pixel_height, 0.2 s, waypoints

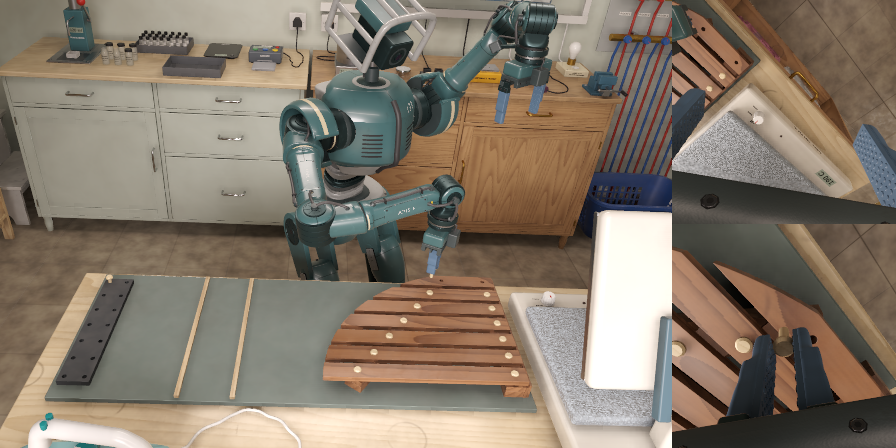R 279 847 1127, -1 100 0, 44 0 90, 15. L 443 500 1263, 0 100 0, 81 0 59, 110. Base. Camera 952, 3 55 84, 100 -5 0

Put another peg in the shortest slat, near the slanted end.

R440265100501492499485 L516112451 B500500500
